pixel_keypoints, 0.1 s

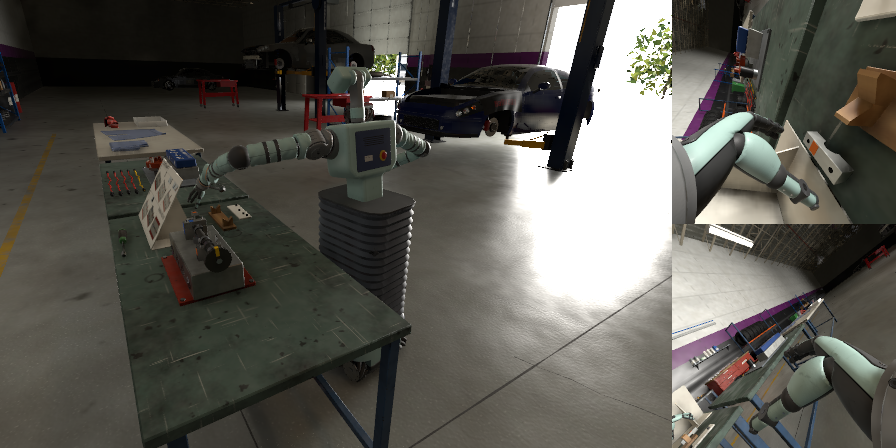R 44 -338 2161, -85 23 -47, -52 -42 74, 81, tips 13 -10 103, 18 89 104, 3 90 105. L -676 -95 1746, -41 91 10, 56 33 -76, 81, tips 13 10 103, 18 -90 104, 3 -89 105. Base. Camera 666, 2 -92 -38

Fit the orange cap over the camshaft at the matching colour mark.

R523408500511417500502409500 L368440505362479505356470505t500500500i500500501 B500500500
